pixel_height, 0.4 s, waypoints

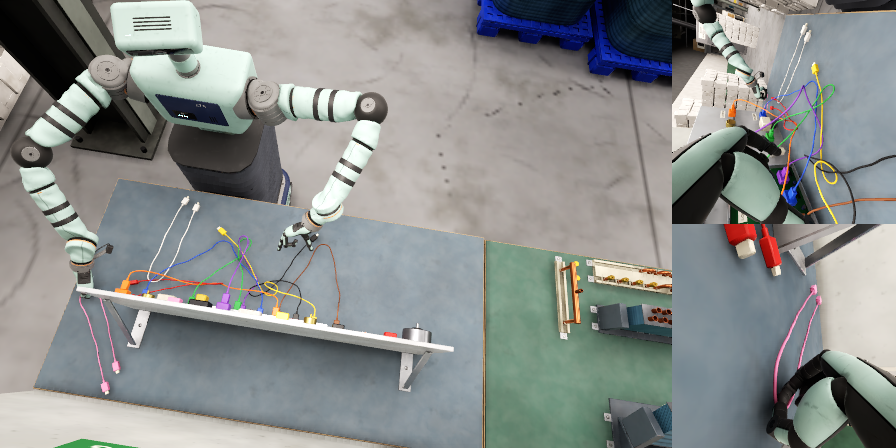R -762 1289 230, -49 86 -13, 26 0 -97, 0, tips 14 32 91, 16 42 91, 5 37 57. L -61 1119 337, 0 86 -50, 100 1 2, 61, tips 13 10 103, 12 -89 104, 5 -37 62. Base. Camera 1290, 6 93 35, 100 -6 0

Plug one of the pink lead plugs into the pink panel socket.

R095272000500481499500t502508496i502492495m500500497 L294247172500500500499t499500499i500500500m500500499 B500500500
